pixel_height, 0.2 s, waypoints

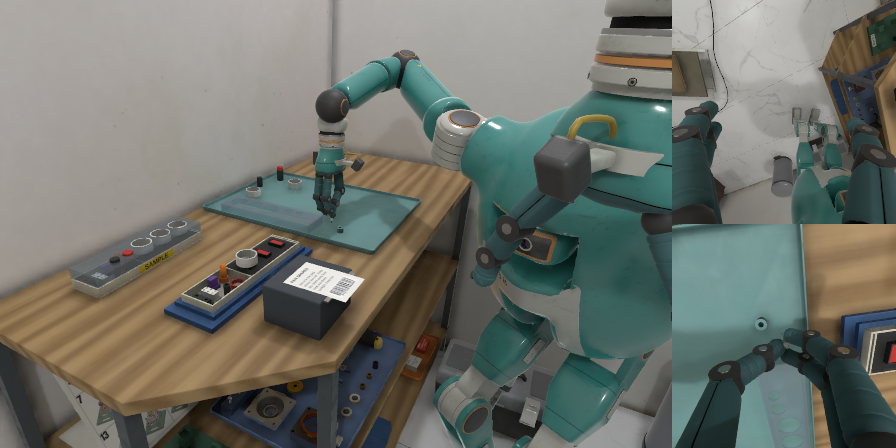R -2 392 921, 1 100 -9, -53 -7 -85, 0, tips 0 -7 145, 12 8 147, -12 4 146. L 164 173 231, 0 100 0, -53 0 85, 126, tips 0 75 145, 12 -74 147, -12 -74 147. Base. Camera 462, 1 42 91, 100 -3 0

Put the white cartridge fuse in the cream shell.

R315210081499505498500t500505498i500494498m500499499 L574319288 B500500500
